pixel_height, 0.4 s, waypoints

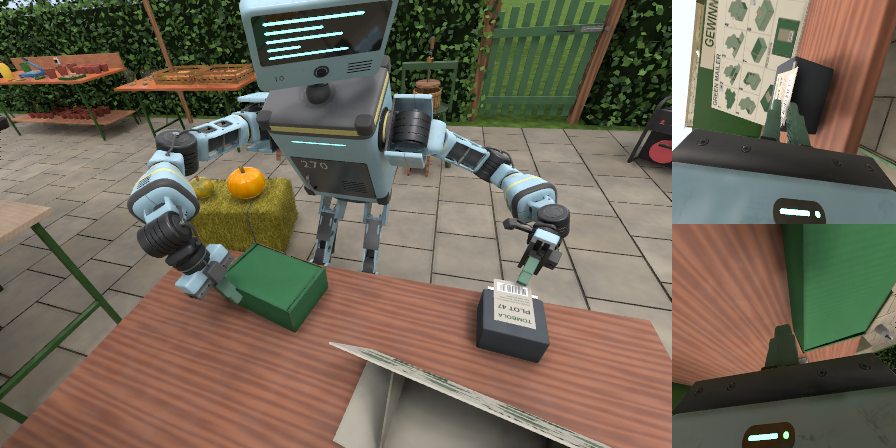R -277 543 450, 38 93 0, 42 -17 89, 0. L 375 573 471, -65 21 -73, 8 98 21, 10. Base. Camera 657, -5 62 79, 100 9 0

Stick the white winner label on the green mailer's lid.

R234296114500500500501 L522280089500500500490 B500500500
